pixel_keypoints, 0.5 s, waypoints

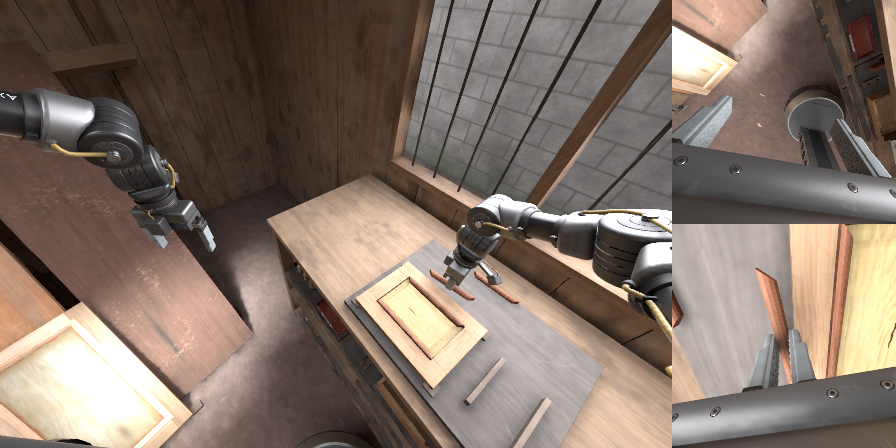R 355 184 779, 0 71 70, -71 50 -50, 13. L -356 48 602, 0 71 70, 100 6 -6, 110. Base. Camera 758, 0 -71 -70

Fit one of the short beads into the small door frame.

R594550501584582499585589502 L326471502 B500500500
